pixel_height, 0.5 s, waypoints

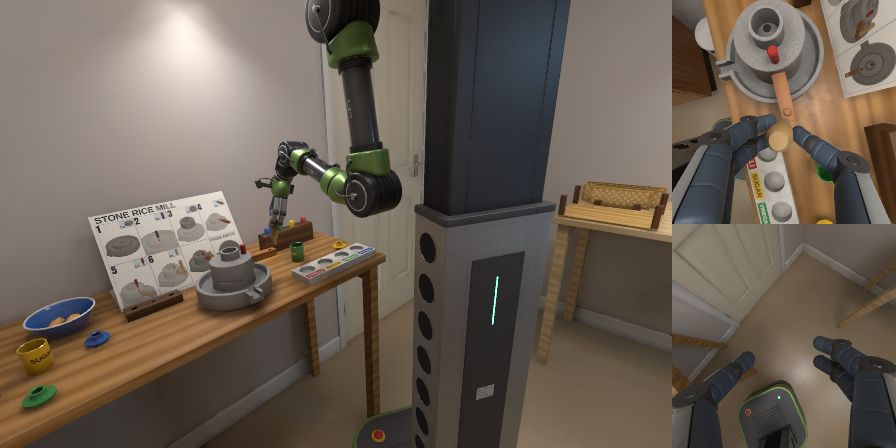R 483 262 1253, 3 87 50, 100 1 -8, 64, tips 0 -41 145, 12 40 147, -12 40 146. L -220 316 1009, -27 94 -21, -41 8 91, 15, tips 0 16 145, 12 -17 146, -12 -17 146. Base. Camera 511, -2 31 95, 100 6 0

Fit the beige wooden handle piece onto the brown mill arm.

R464179249500500500501t500500500i500500500m500501500 L269223192500500496485t500487495i500510496m500513495 B500500500
